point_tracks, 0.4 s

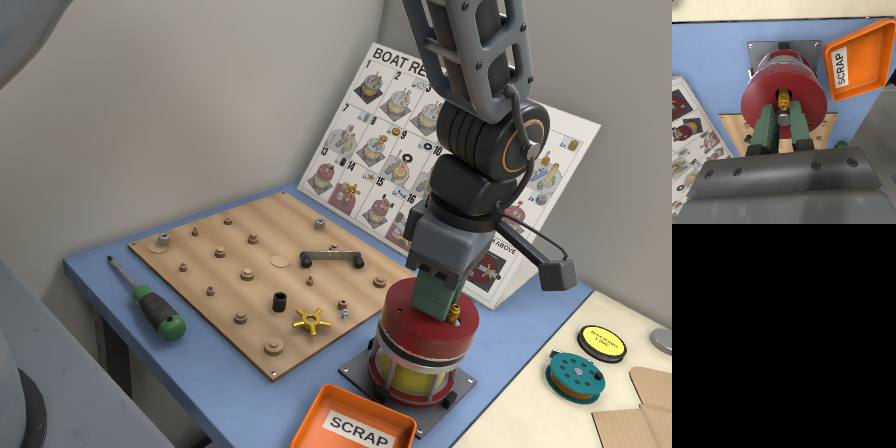R 105 76 551, -15 84 53, -55 37 -75, 17. Base. Camera 455, 15 -84 -52
0: (467.8, 196.5, 0.488)
1: (442.3, 287.1, 0.565)
2: (427.7, 303.9, 0.537)
base: (0.000, 0.000, 0.000)

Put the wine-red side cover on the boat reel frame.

0: (465.3, 205.2, 0.493)
1: (439.0, 295.3, 0.568)
2: (427.1, 309.2, 0.545)
